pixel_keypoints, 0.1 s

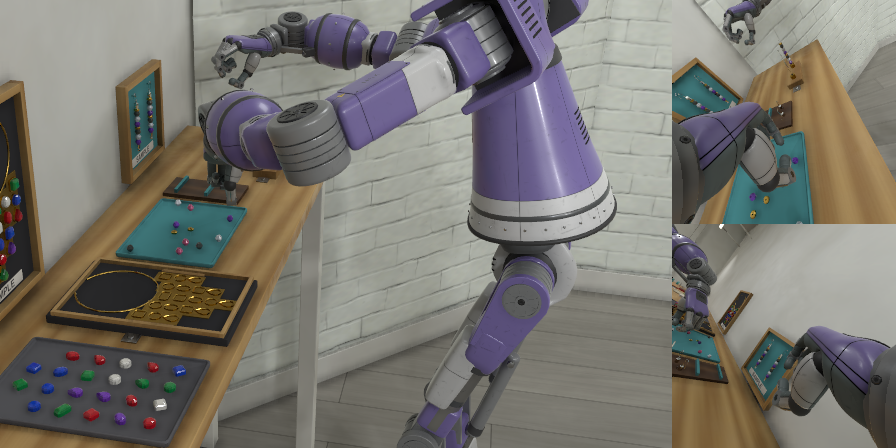R -236 -299 1900, -50 86 -11, -50 -39 -77, 8, tips 17 31 106, 18 64 108, 6 43 74, -10 40 66. L -192 -42 1628, -4 89 45, 18 45 -88, 9, tips 17 -30 106, 18 -64 108, 6 -43 74, -10 -40 66. Base. Camera 729, 4 -90 -44

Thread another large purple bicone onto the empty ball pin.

R417217500393294501383282499t500499500i500500500m500500500r500500501 L392376503393475501391463504t500500500i500500500m500500500r500500499 B500500500
